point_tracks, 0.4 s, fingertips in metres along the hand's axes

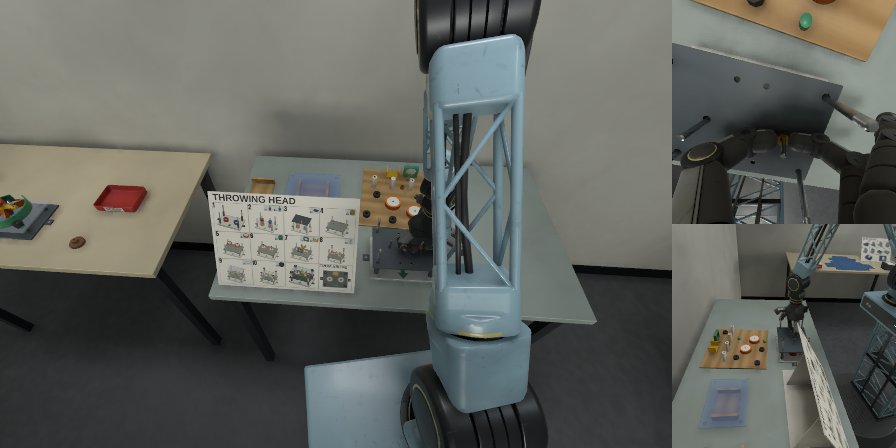R 264 79 985, 2 61 79, 99 -10 5, 11, tips 0 -20 155, 30 119 162, 0 15 156, -30 119 162. Base. Camera 1714, 0 -62 -79
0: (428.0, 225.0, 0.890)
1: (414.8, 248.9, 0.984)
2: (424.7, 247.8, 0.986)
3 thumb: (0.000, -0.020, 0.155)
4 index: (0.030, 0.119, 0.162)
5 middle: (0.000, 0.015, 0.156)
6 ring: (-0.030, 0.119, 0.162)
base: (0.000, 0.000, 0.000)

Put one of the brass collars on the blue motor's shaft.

0: (429.3, 221.7, 0.877)
1: (413.2, 246.5, 0.970)
2: (428.5, 244.8, 0.973)
3 thumb: (0.000, -0.027, 0.159)
4 index: (0.030, 0.125, 0.157)
5 middle: (0.000, 0.024, 0.161)
6 ring: (-0.030, 0.125, 0.157)
